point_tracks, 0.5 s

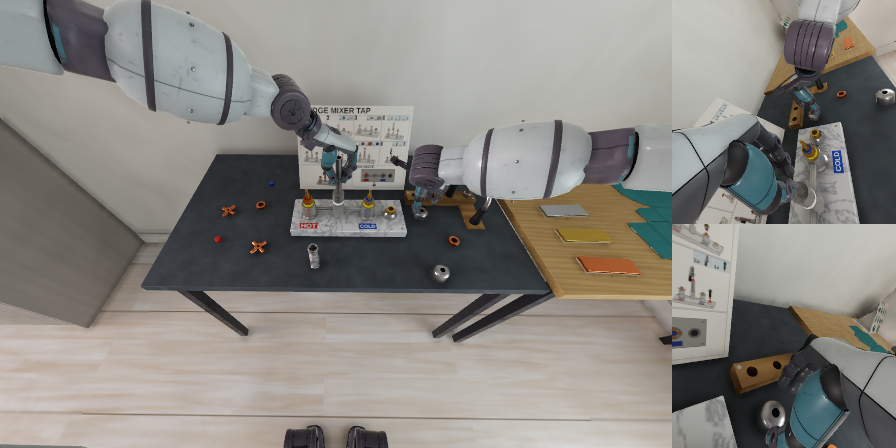R 303 -71 766, 1 61 79, 78 -50 37, 60, tips 21 18 153, 34 98 154, 9 99 155. L 7 -137 654, -2 62 79, -88 37 -31, 6, tips 23 -45 153, 33 -69 153, 8 -73 153. Base. Head 1 52. Camera 1408, 0 -62 -78
0: (435.5, 174.8, 0.671)
1: (415.9, 207.7, 0.751)
2: (430.8, 196.9, 0.781)
3: (0.021, 0.018, 0.153)
4: (0.034, 0.098, 0.154)
5: (0.009, 0.099, 0.155)
10: (338.6, 138.3, 0.560)
11: (333.6, 177.3, 0.650)
12: (341.3, 174.6, 0.658)
13: (0.023, -0.045, 0.153)
14: (0.033, -0.069, 0.153)
15: (0.008, -0.073, 0.153)
base: (0.000, 0.000, 0.000)
head: (0.017, 0.901)

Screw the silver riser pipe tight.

0: (435.7, 175.0, 0.673)
1: (416.1, 207.9, 0.753)
2: (430.9, 197.1, 0.782)
5: (0.009, 0.098, 0.155)
10: (339.7, 136.8, 0.560)
11: (335.8, 174.5, 0.655)
12: (342.6, 174.6, 0.654)
13: (0.025, -0.074, 0.140)
14: (0.032, -0.062, 0.149)
15: (0.008, -0.064, 0.148)
